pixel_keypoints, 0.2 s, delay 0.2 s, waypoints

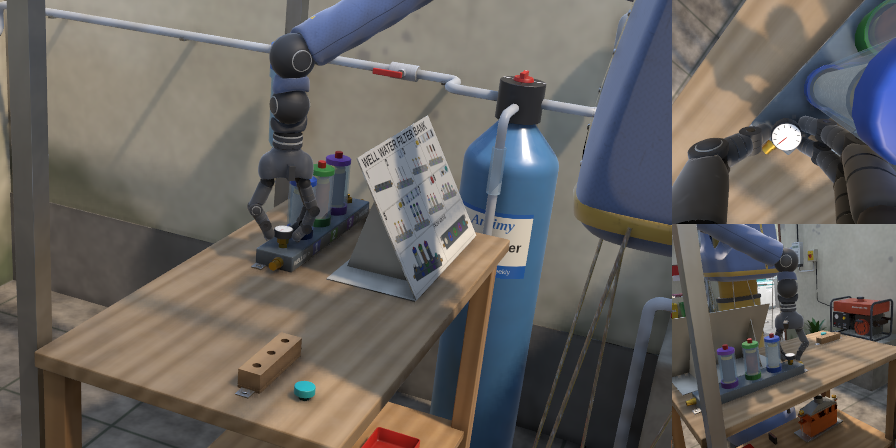R -111 11 2020, -8 93 35, 96 -3 29, 32, tips 0 -27 177, 15 28 178, -15 28 178. Base. Camera 798, 8 -93 -35

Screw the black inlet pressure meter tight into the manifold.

R449424500437506502454507498t500515495i500489497m500488497 B500500500
